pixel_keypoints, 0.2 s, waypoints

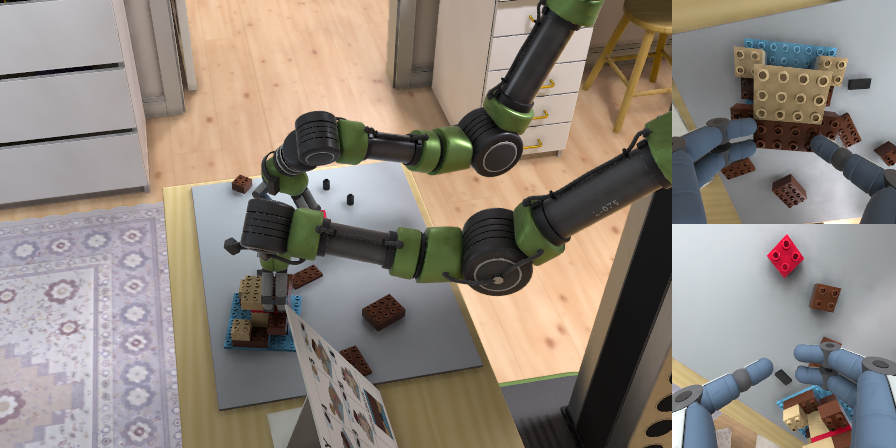R -94 -6 1632, 0 73 68, 88 33 -35, 19, tips 0 -19 129, 12 17 130, -12 17 131. L -99 117 1490, 0 72 69, 6 -69 72, 50, tips 0 33 130, 12 -33 132, -12 -33 132. Base. Camera 1200, 0 -73 -68

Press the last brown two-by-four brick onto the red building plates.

R448422500441489501460500500t500500500i500500500m500500500 L439525500446576501441623498t500502503i500497503m500497503 B500500500
